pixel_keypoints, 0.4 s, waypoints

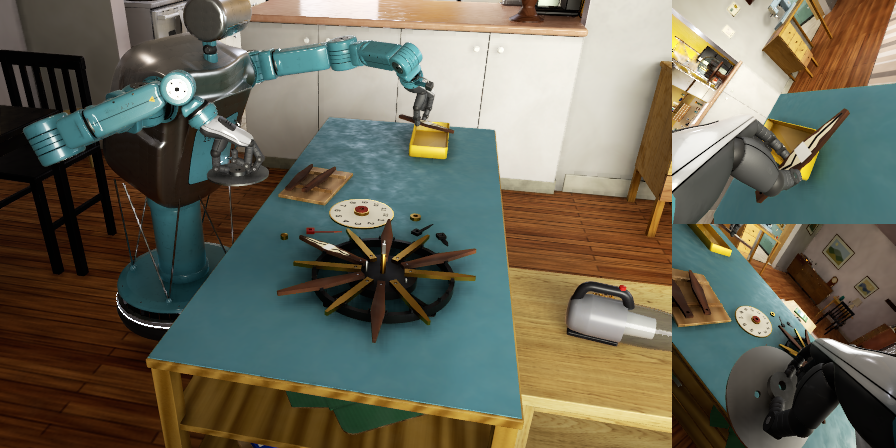R -214 -108 1255, -1 89 46, 100 2 -2, 20, tips 17 22 107, 18 69 108, 6 45 62. L 250 -309 1700, -8 85 52, -62 37 -69, 8, tips 18 -31 124, 17 -63 125, 7 -45 63. Base. Camera 655, 1 -88 -47

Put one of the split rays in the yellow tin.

R398346500396424500408425500t500512495i501486494m500499500 L592277555584334555589333548t502476491i503522491m500500500 B500500500
